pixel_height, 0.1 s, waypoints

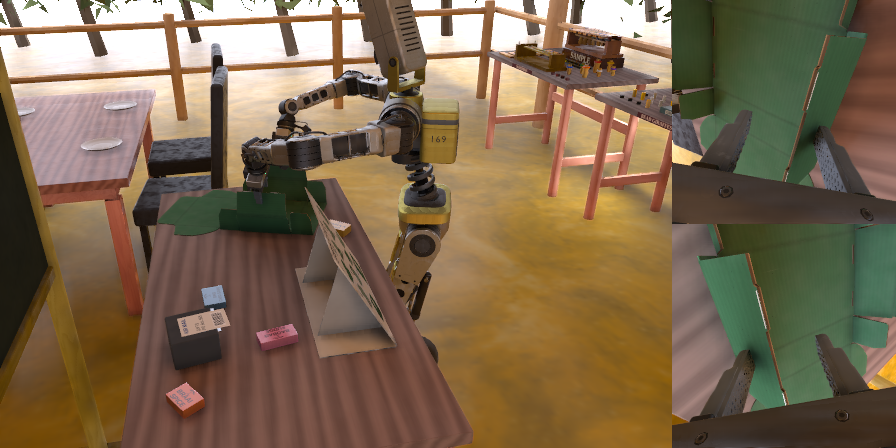R -214 756 2004, -15 88 -46, -10 -47 -88, 60. L -255 755 1743, -1 87 49, -18 48 -86, 60. Base. Camera 906, -1 45 89, 100 2 0

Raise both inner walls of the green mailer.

R277168143505500500490 L264189144495500501490
